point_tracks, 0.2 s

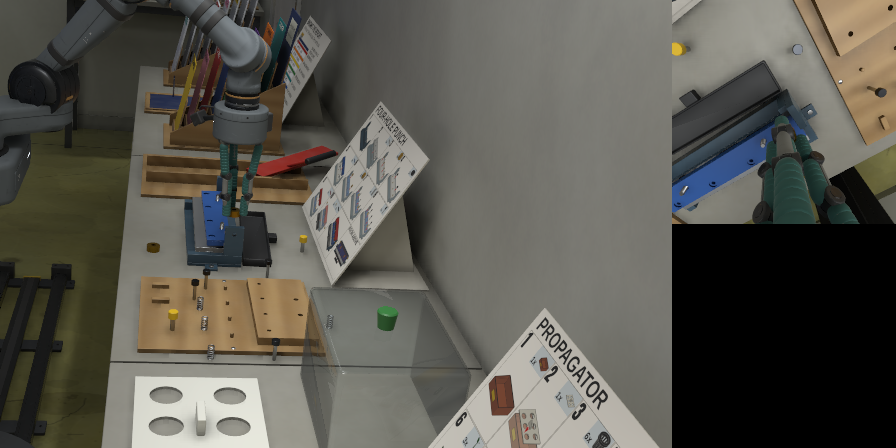R -195 -32 1826, -11 93 36, 33 37 -87, 22. Base. Camera 742, 12 -93 -35
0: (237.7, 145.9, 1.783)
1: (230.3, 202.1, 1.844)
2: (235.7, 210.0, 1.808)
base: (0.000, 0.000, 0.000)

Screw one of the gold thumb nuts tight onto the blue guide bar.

0: (233.1, 143.4, 1.801)
1: (224.7, 200.0, 1.857)
2: (231.2, 206.0, 1.831)
